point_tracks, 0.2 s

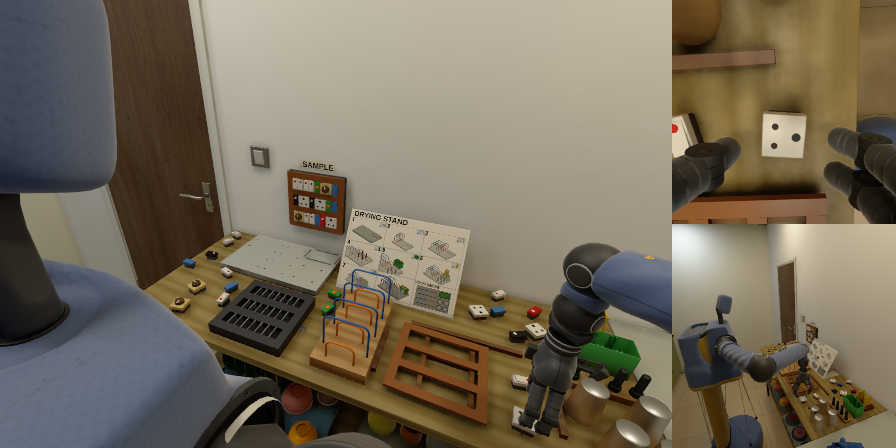R 432 395 701, -3 89 45, -49 37 -79, 69, tips 0 -47 177, 15 45 178, -15 45 178. Base. Camera 738, 2 -89 -45
0: (550.4, 365.0, 0.647)
1: (532.1, 387.2, 0.736)
2: (531.9, 420.6, 0.666)
3: (0.000, -0.047, 0.177)
4: (0.015, 0.045, 0.178)
5: (-0.015, 0.045, 0.178)
base: (0.000, 0.000, 0.000)

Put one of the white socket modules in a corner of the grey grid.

0: (547.2, 371.6, 0.655)
1: (529.5, 394.1, 0.741)
2: (529.1, 424.9, 0.676)
3: (0.000, -0.042, 0.177)
4: (0.015, 0.040, 0.178)
5: (-0.015, 0.040, 0.178)
